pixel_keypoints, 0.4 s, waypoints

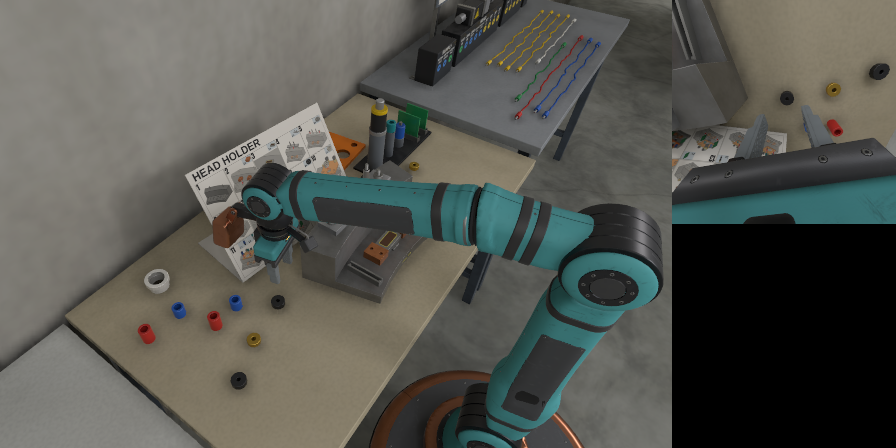R -119 96 1019, 0 69 72, -38 67 -64, 48. Base. Camera 949, 1 -70 -72

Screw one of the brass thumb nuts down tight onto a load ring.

R408609507415638507415678504 B500500500
